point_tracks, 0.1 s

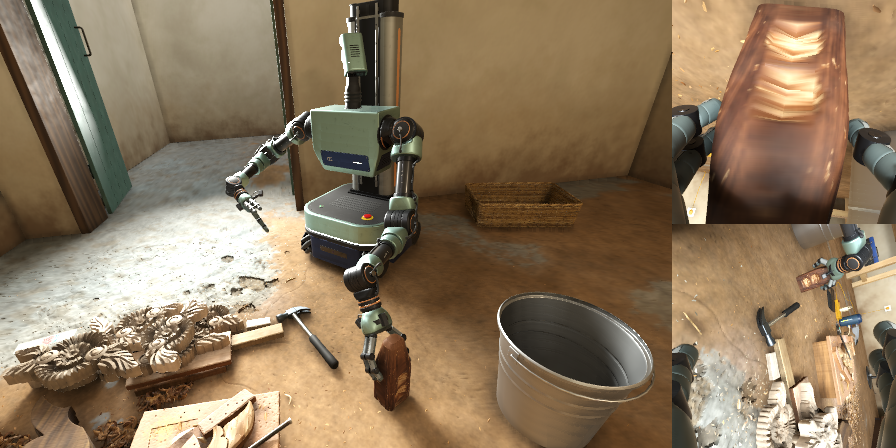R -303 -18 1321, 63 63 -46, -7 -54 -84, 126, tips 0 -75 146, 12 74 147, -12 74 147. L 142 363 833, 33 93 -17, 81 -19 55, 90, tips 0 55 146, 12 -52 147, -12 -52 147. Camera 805, -5 -90 -44
0: (245.7, 201.1, 1.376)
1: (265.0, 228.1, 1.382)
2: (255.6, 208.2, 1.260)
3: (0.000, -0.075, 0.146)
4: (0.012, 0.074, 0.147)
5: (-0.012, 0.074, 0.147)
10: (374.2, 318.4, 0.853)
11: (405.2, 355.3, 0.863)
12: (374.4, 373.6, 0.803)
13: (0.000, 0.055, 0.146)
14: (0.012, -0.052, 0.147)
15: (-0.012, -0.052, 0.147)

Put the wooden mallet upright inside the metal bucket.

10: (373.9, 313.8, 0.831)
11: (404.3, 348.0, 0.860)
12: (375.6, 370.6, 0.788)
13: (0.000, 0.057, 0.145)
14: (0.012, -0.056, 0.146)
15: (-0.012, -0.056, 0.146)
